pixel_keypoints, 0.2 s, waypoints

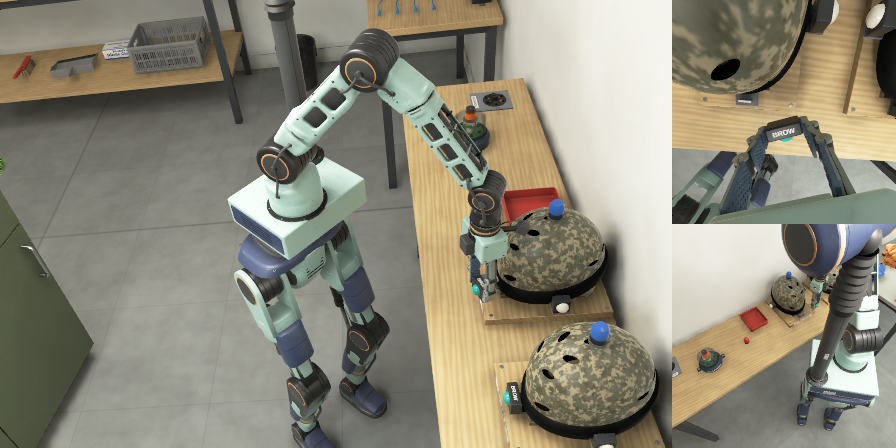R 333 137 1514, 11 72 68, 32 62 -71, 54. Base. Camera 1290, -12 -72 -68

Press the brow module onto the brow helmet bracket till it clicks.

R648511519641550516649581521
